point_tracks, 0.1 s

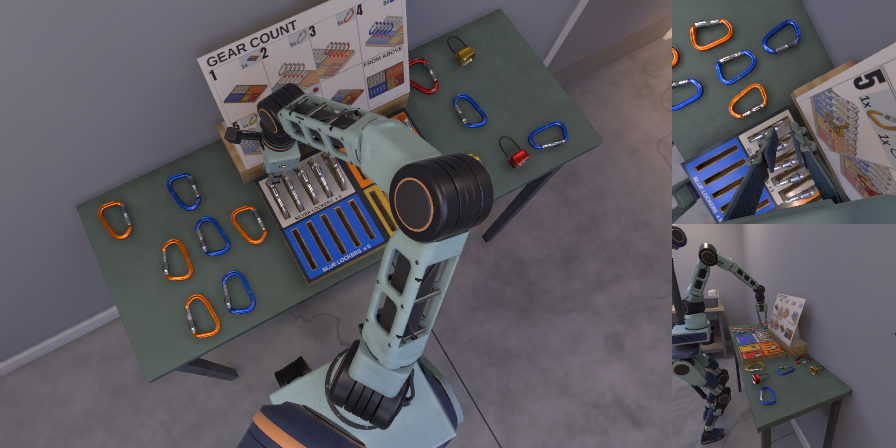R -136 -111 1117, -19 26 95, -25 -94 21, 24. Base. Camera 1143, 0 -32 -95
0: (275.3, 148.2, 1.003)
1: (273.1, 180.3, 1.112)
2: (268.3, 161.1, 1.122)
base: (0.000, 0.000, 0.000)

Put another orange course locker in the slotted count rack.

0: (265.6, 158.7, 1.023)
1: (252.4, 194.2, 1.119)
2: (247.9, 175.5, 1.131)
